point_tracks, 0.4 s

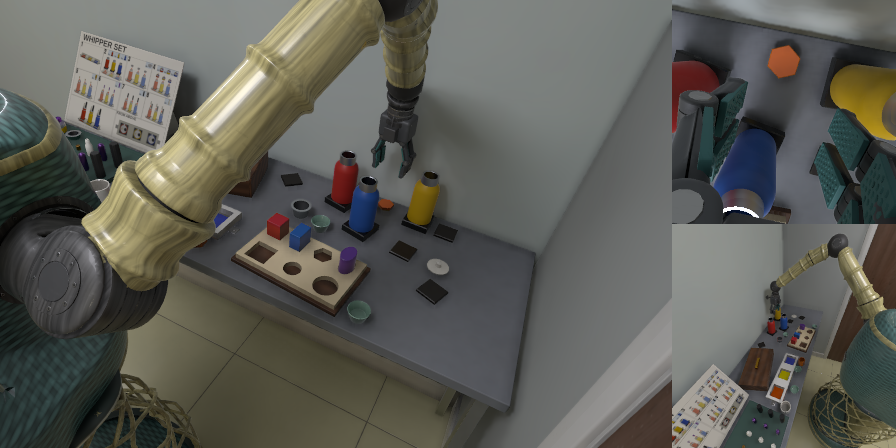R 148 -160 1152, -5 72 69, 84 40 -37, 66. Base. Camera 765, 10 -77 -63
0: (397.3, 122.9, 1.069)
1: (376.7, 157.2, 1.168)
2: (405.3, 168.5, 1.136)
base: (0.000, 0.000, 0.000)

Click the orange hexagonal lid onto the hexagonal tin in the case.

0: (393.8, 146.4, 1.137)
1: (375.9, 176.0, 1.239)
2: (400.9, 189.0, 1.201)
